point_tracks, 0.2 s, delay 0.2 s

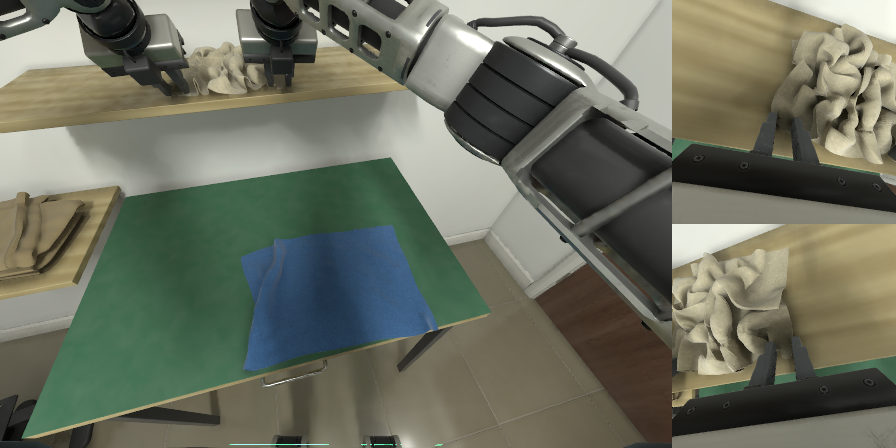R -108 -278 473, -21 5 98, 97 -14 21, 22. L -293 -249 449, -12 3 99, 97 -20 12, 21. Base. Head 0 50. Camera 1350, 0 -64 -77
0: (277.1, 24.6, 0.356)
1: (266.9, 77.1, 0.468)
2: (289.4, 76.9, 0.477)
10: (125.3, 32.6, 0.330)
11: (184.8, 83.6, 0.452)
12: (160.7, 86.7, 0.447)
base: (0.000, 0.000, 0.000)
head: (0.002, 0.872)

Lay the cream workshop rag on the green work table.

0: (275.1, 26.7, 0.358)
1: (266.7, 78.7, 0.471)
2: (285.4, 78.7, 0.479)
10: (126.8, 35.5, 0.334)
11: (184.0, 86.0, 0.455)
12: (162.9, 88.7, 0.451)
